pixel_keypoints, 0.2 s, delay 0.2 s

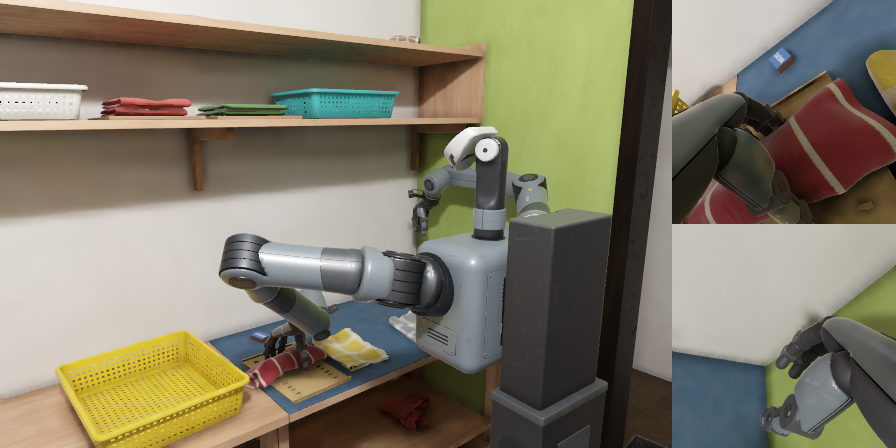R 317 22 1800, 2 98 20, -14 -20 97, 45, tips 17 16 124, 26 78 124, 6 78 125, -15 78 121. L -126 377 1342, 2 98 20, 74 12 -66, 96, tips 17 13 122, 29 -107 123, 6 -107 125, -18 -107 121. Base. Camera 663, -2 -98 -20

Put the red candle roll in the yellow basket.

R584460500t500500500i501501500m500500500r500500500 L453642501t500500500i500500500m500500500r500500500 B500500500
